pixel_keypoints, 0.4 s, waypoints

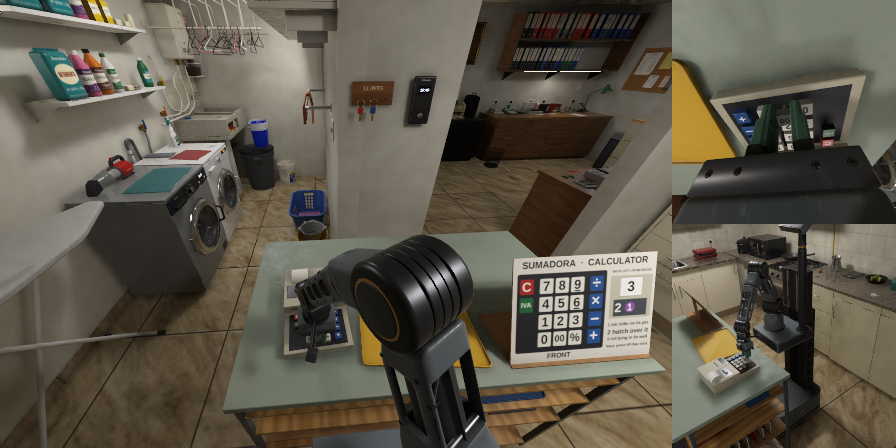R -50 314 659, 0 82 57, -99 9 -12, 18. Base. Camera 702, 0 -82 -57

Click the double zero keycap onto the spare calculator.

R479628506485666505478668508 B500500500
